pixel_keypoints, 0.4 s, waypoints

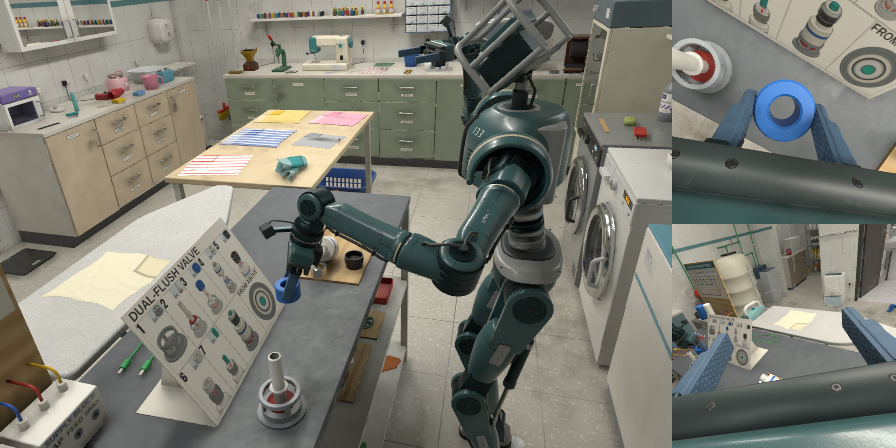R 227 -512 1487, -95 25 -21, -30 -45 84, 110. L -106 137 1069, -32 85 43, -5 -46 88, 55. Base. Camera 817, -6 -89 -46

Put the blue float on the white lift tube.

R608239500 L451597379432658374437689377 B500500500
